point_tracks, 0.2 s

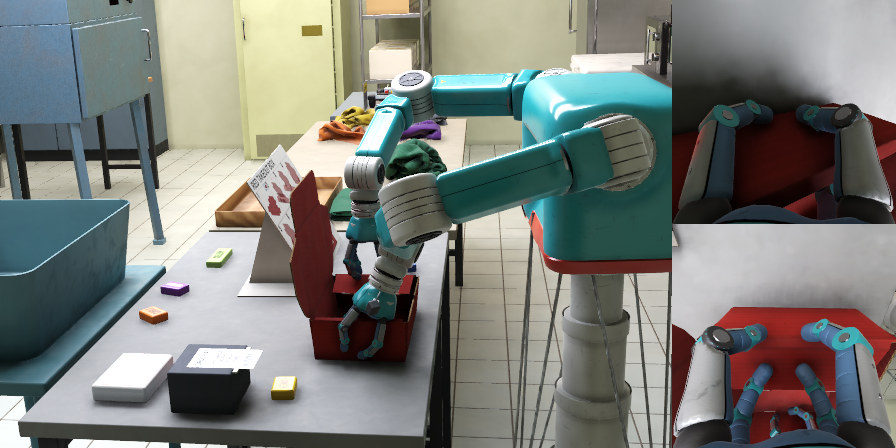R 66 103 1891, 4 96 26, 59 19 -78, 42, tips 0 -29 124, 30 0 124, 0 26 120, -25 0 120. L 36 230 1688, -39 90 18, -75 -19 -64, 33, tips 0 24 122, 23 0 121, 0 -23 121, -24 0 121. Base. Camera 714, -4 -96 -28
0: (365.1, 216.6, 1.859)
1: (357.7, 268.7, 1.915)
2: (376.0, 275.6, 1.867)
3: (0.000, -0.029, 0.124)
4: (0.030, 0.000, 0.124)
5: (0.000, 0.026, 0.120)
6: (-0.025, 0.000, 0.120)
10: (380.0, 289.4, 1.666)
11: (343.6, 345.0, 1.671)
12: (364.6, 348.0, 1.705)
13: (0.000, 0.024, 0.122)
14: (0.023, 0.000, 0.121)
15: (0.000, -0.023, 0.121)
16: (-0.024, 0.000, 0.121)
base: (0.000, 0.000, 0.000)

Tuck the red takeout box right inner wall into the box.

0: (365.6, 233.1, 1.872)
1: (358.2, 283.8, 1.931)
2: (378.3, 291.8, 1.878)
5: (0.000, 0.033, 0.124)
6: (-0.033, 0.000, 0.124)
10: (381.8, 296.1, 1.667)
11: (344.2, 350.8, 1.673)
12: (364.7, 354.0, 1.707)
14: (0.022, 0.000, 0.121)
16: (-0.023, 0.000, 0.121)
